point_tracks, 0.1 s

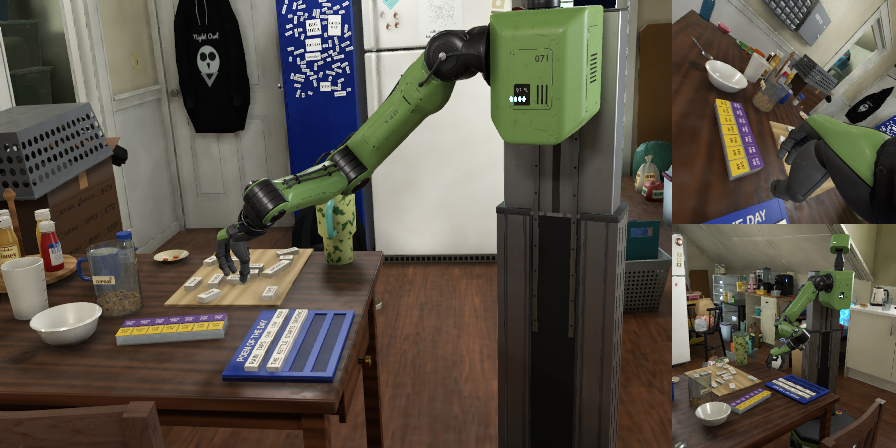R -210 102 1509, 2 89 45, -68 -32 66, 30, tips 15 24 124, 24 69 125, 6 69 125, -10 40 66. Base. Camera 653, -7 -96 -28
0: (230.1, 220.4, 1.455)
1: (242.1, 275.8, 1.492)
2: (228.2, 267.1, 1.526)
3: (0.015, 0.024, 0.124)
4: (0.024, 0.069, 0.125)
5: (0.006, 0.069, 0.125)
6: (-0.010, 0.040, 0.066)
base: (0.000, 0.000, 0.000)

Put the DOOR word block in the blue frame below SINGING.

0: (229.8, 220.9, 1.455)
1: (241.8, 276.3, 1.492)
2: (227.8, 267.5, 1.525)
base: (0.016, -0.001, -0.089)
